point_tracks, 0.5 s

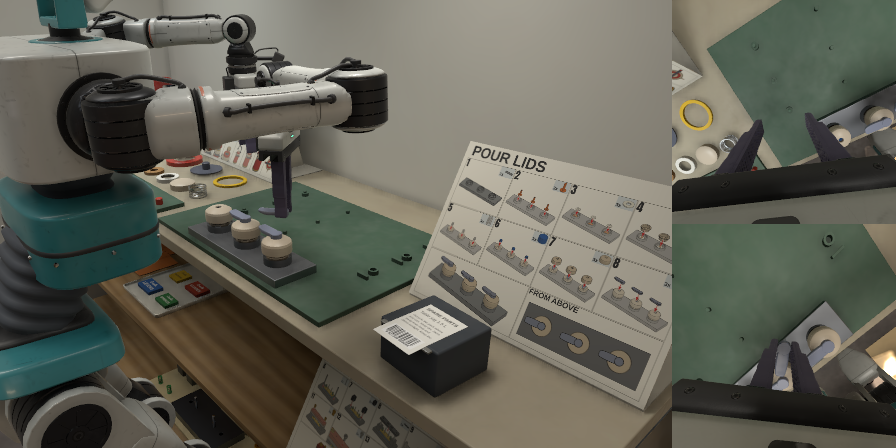R -107 -31 1154, 1 92 39, -20 38 -90, 21. L -211 -192 1356, 1 92 39, 36 36 -86, 70. Base. Camera 528, -1 -92 -39
0: (279.7, 150.4, 1.108)
1: (285.2, 204.2, 1.172)
2: (279.5, 211.5, 1.135)
10: (243.1, 91.6, 1.309)
11: (251.1, 147.1, 1.317)
12: (242.6, 138.1, 1.395)
base: (0.000, 0.000, 0.000)

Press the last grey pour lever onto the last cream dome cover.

0: (232.9, 137.9, 1.152)
1: (242.6, 191.7, 1.210)
2: (231.3, 195.7, 1.187)
10: (243.0, 91.6, 1.310)
11: (251.1, 147.1, 1.318)
12: (242.6, 138.1, 1.395)
